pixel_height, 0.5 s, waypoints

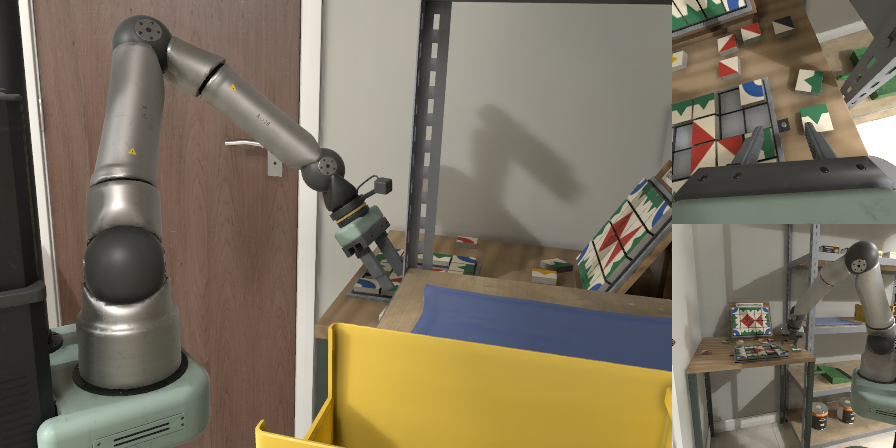R 112 389 1082, 58 80 -18, -42 10 -90, 58. Base. Camera 443, 1 27 96, 100 -3 0

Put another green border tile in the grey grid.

R438302040525529557499 B500500500
